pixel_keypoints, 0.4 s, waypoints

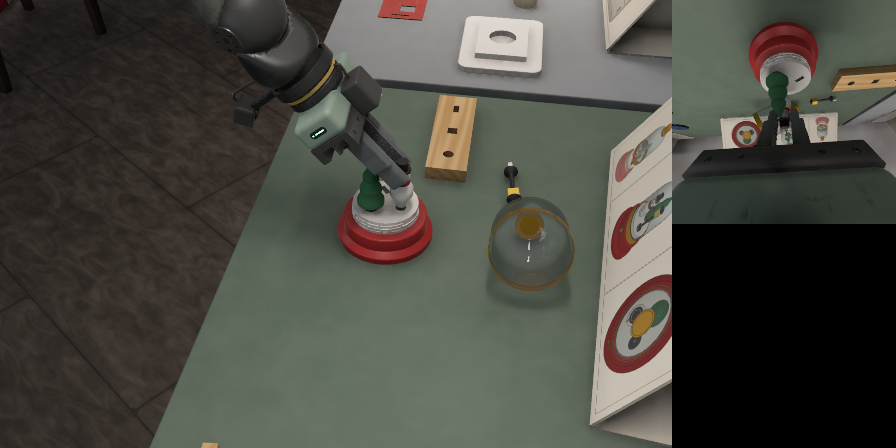R 63 -59 858, 66 62 43, 16 -68 72, 18. Camera 633, -2 -74 -67

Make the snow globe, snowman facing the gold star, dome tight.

R484311508557435515559417500
